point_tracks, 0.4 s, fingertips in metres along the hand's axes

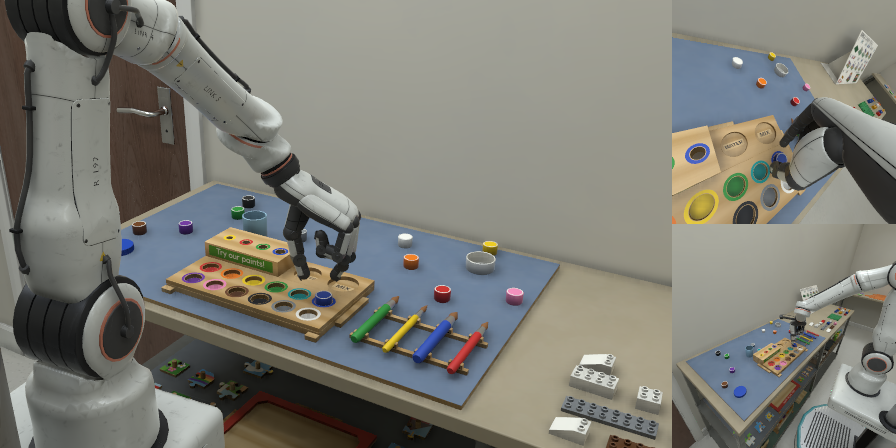R -27 79 1294, -9 92 39, 99 3 14, 19, tips 22 39 176, 22 94 178, 9 63 101, -14 57 90, -30 55 80. Base. Camera 677, 1 -91 -41
0: (325.2, 204.8, 1.247)
1: (308.4, 268.6, 1.291)
2: (330.5, 269.1, 1.296)
3 thumb: (0.022, 0.039, 0.176)
4 index: (0.022, 0.094, 0.178)
5 middle: (0.009, 0.063, 0.101)
6 ring: (-0.014, 0.057, 0.090)
7 little: (-0.030, 0.055, 0.080)
base: (0.000, 0.000, 0.000)

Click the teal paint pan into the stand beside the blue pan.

0: (302.2, 174.1, 1.309)
1: (287.1, 235.7, 1.356)
2: (311.7, 237.1, 1.357)
3 thumb: (0.022, 0.035, 0.176)
4 index: (0.022, 0.098, 0.178)
5 middle: (0.009, 0.063, 0.104)
6 ring: (-0.014, 0.057, 0.093)
7 little: (-0.030, 0.055, 0.084)
base: (0.000, 0.000, -0.001)
